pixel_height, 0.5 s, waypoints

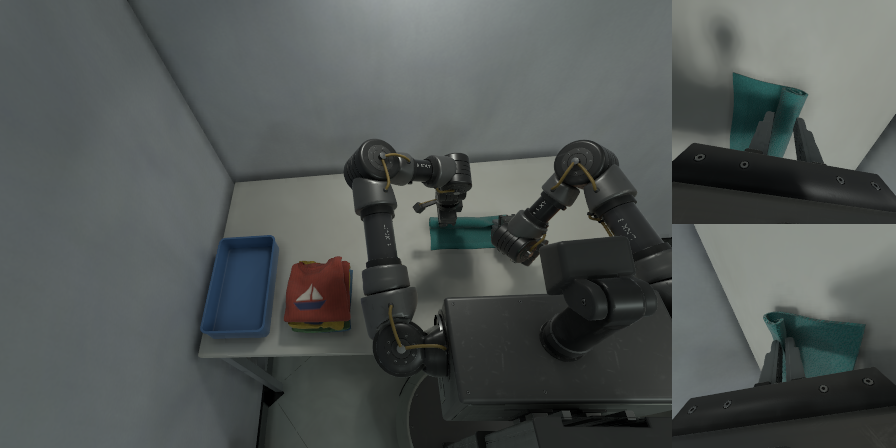R 371 1046 648, -4 62 78, -2 78 -63, 7. L 199 1004 659, 2 98 18, 3 -18 98, 29. Base. Camera 1074, -12 83 55, 99 14 0

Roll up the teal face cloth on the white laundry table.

R496224028500500500499 L441215062465500503500
